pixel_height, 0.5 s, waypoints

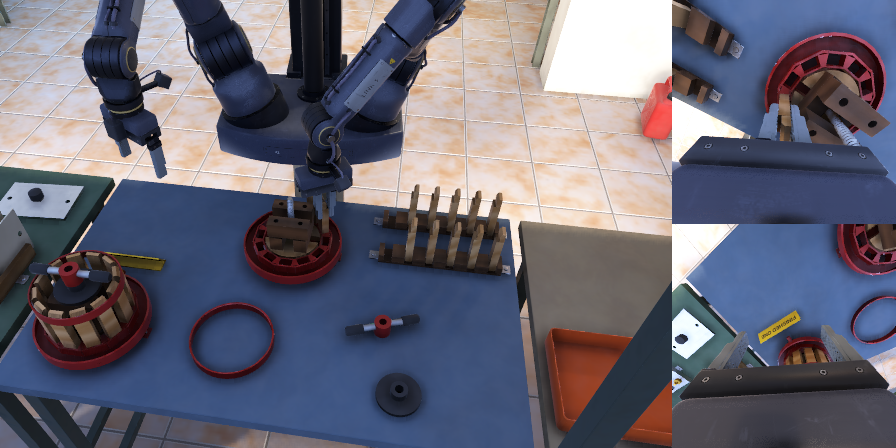R -385 684 870, 0 100 1, 80 0 -60, 100. L -21 819 867, 1 100 0, -93 1 -36, 15. Base. Camera 931, 0 70 71, 100 0 0

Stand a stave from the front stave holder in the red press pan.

R142160247 L324198148500499500515 B500500500
